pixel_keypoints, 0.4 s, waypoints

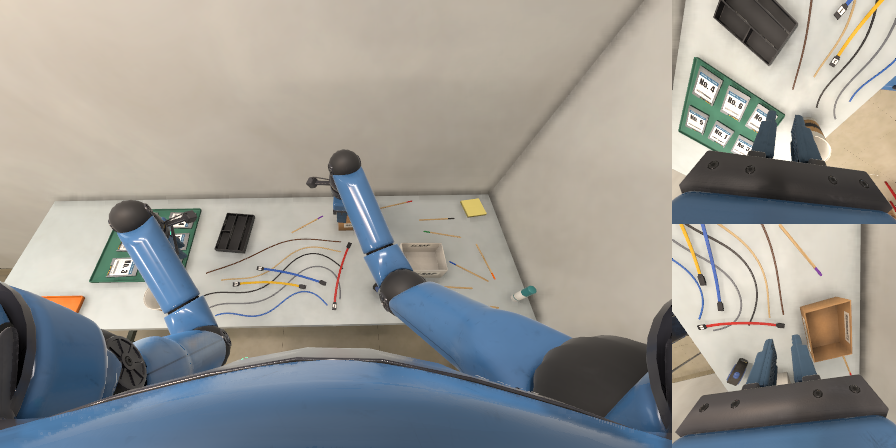R 19 -29 841, -1 50 87, 7 -86 50, 24. L -451 77 778, -8 41 91, 40 85 -35, 24. Base. Camera 1696, 0 -51 -86

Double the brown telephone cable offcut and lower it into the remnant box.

R505479605 L341540615 B500500500
